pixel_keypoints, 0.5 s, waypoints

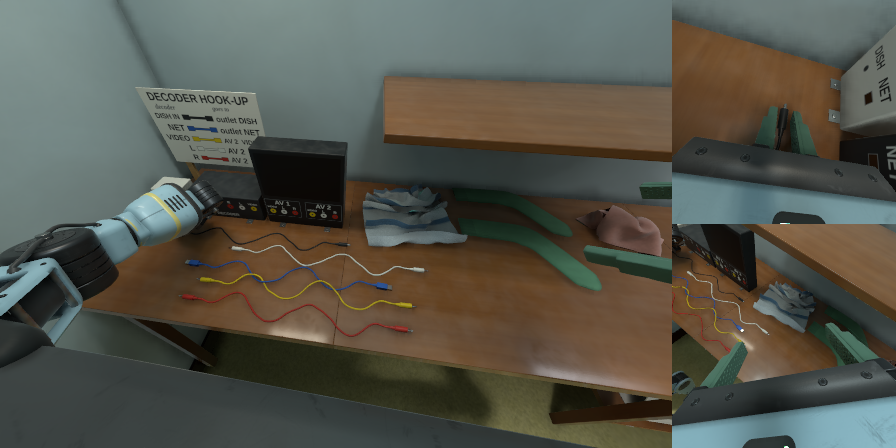R 353 -2 277, -29 -13 95, 75 -65 14, 110. L -505 16 734, -73 41 55, 10 -72 68, 19. Base. Head 9 47. Camera 566, 0 -68 -73

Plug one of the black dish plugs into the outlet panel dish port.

R926528499 L355475481345492489336510477 B500500500
